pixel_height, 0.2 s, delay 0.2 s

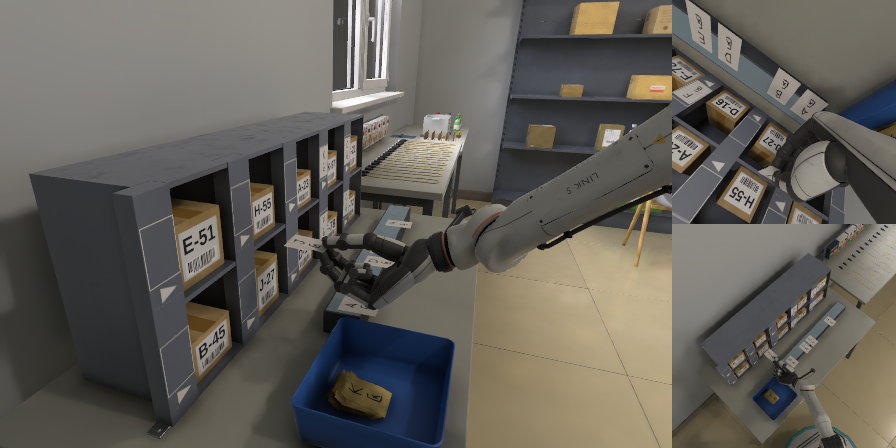R -7 313 679, -92 -21 34, -19 98 8, 1, tips 22 54 176, 33 76 177, 9 76 178, -14 58 91, -30 55 82. Base. Camera 485, 0 36 93, 100 -1 0

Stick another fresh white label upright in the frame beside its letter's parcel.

R329249172500500500499m500500500r500499501l500500501 B485571500
